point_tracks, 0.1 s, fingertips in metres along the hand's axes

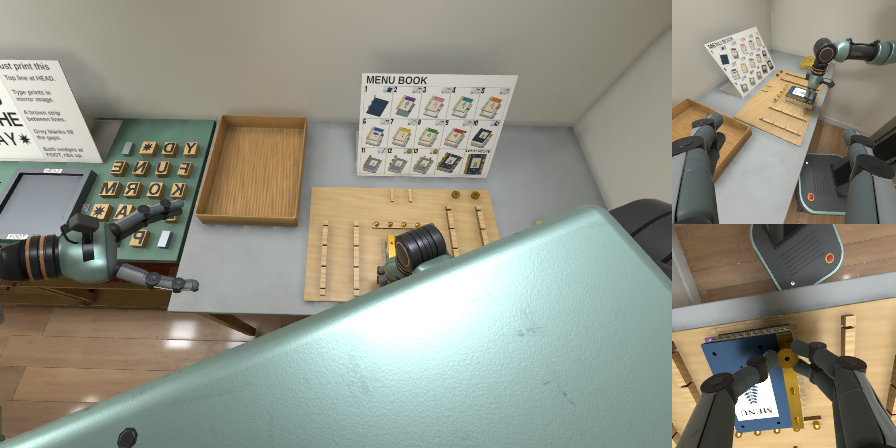R 151 145 755, 0 44 90, -99 -11 6, 13, tips 0 -14 145, 12 15 146, -12 16 146. L -256 33 497, 80 -7 59, 37 83 -41, 126, tips 0 75 145, 12 -74 147, -12 -74 147. Base. Camera 816, 0 -44 -90
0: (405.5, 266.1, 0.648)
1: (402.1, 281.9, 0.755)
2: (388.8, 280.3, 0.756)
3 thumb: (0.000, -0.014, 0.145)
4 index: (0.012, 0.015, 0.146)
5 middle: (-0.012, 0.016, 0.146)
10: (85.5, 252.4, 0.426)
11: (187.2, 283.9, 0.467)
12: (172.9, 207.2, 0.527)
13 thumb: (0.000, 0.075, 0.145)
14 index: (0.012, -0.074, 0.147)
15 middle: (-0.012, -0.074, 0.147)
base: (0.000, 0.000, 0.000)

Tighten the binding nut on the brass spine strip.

0: (405.3, 266.0, 0.647)
1: (398.6, 283.5, 0.752)
2: (391.8, 278.7, 0.758)
3 thumb: (0.000, 0.006, 0.135)
4 index: (0.012, -0.001, 0.139)
5 middle: (-0.012, 0.000, 0.139)
10: (85.5, 252.4, 0.426)
11: (187.1, 283.8, 0.467)
12: (172.9, 207.2, 0.527)
